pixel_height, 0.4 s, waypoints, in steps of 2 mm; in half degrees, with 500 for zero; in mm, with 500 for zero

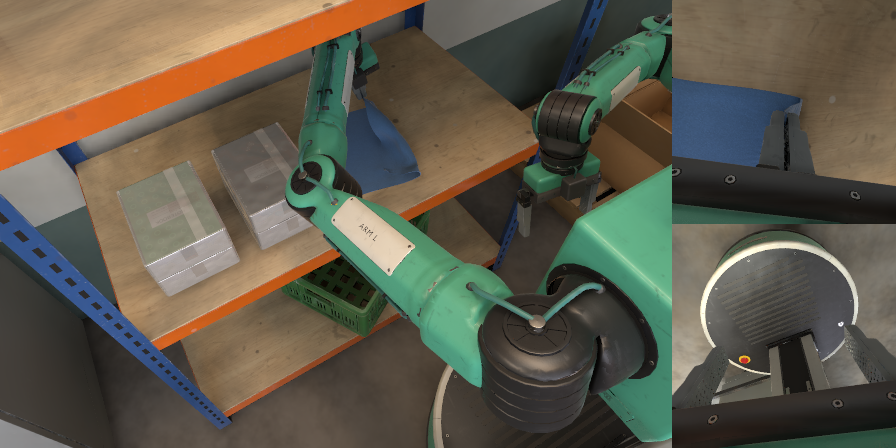R 342 724 511, 14 97 -21, 95 -7 31, 110. L 3 744 911, 18 94 28, 90 -28 34, 2. Camera 1412, -6 81 58, 100 7 0

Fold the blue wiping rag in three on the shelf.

R554217344500500500500 L346105319508485477498
